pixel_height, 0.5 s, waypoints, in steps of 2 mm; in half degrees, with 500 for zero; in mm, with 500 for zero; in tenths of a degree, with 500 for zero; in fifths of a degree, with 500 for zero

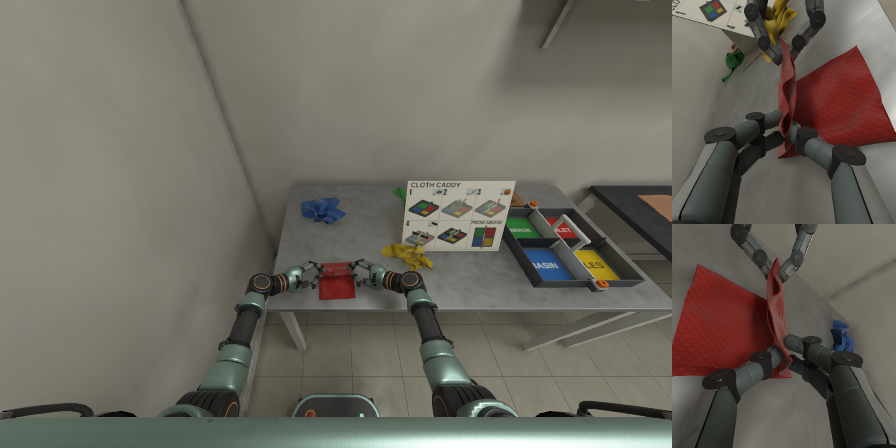R 59 738 418, -73 47 49, 0 -73 69, 0, tips 0 -8 145, 12 8 146, -12 7 146. L -58 738 410, 73 46 50, 0 73 -69, 0, tips 0 8 145, 12 -8 146, -12 -7 146. Base. Head 0 49. Camera 1610, 0 75 66, 100 0 0

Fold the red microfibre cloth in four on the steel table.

R351286418520500500500t500506497i500495498m500495498 L319288418520500500500t500486493i500511495m500510495 B500500500
